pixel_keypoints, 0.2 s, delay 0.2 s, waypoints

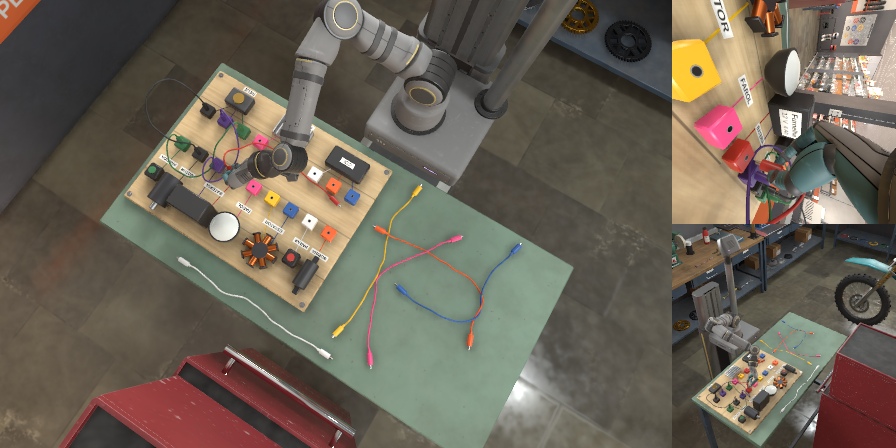R -266 -136 1155, -49 -37 79, -73 67 -14, 2, tips 13 28 104, 13 48 106, 6 38 52. Base. Camera 1159, 0 -24 -97

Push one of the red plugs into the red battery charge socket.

R411440499397415499393421500t501509497i501490497m500500500 B500500500
